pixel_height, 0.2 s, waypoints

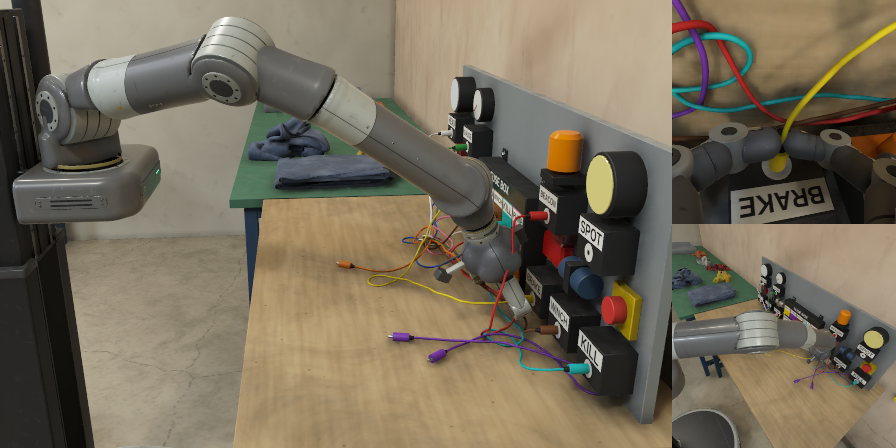R 311 532 1120, 42 86 28, -19 -21 96, 1, tips 0 -14 158, 30 105 172, 0 10 159, -30 94 177. Base. Camera 573, 0 32 95, 100 1 0

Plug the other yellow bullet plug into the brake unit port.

R517300046499499498499t500509495i500503498m500484492r500500500
